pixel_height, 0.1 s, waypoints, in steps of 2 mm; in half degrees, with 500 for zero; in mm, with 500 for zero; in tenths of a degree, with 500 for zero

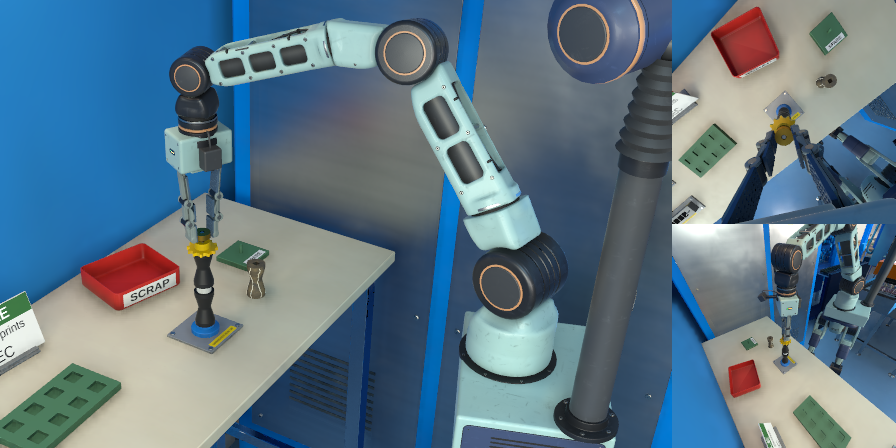R -200 793 1388, 0 100 0, 82 0 57, 27. Base. Camera 1865, 2 49 87, 100 -4 0

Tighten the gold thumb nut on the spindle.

R201226536500595500496 B500500500
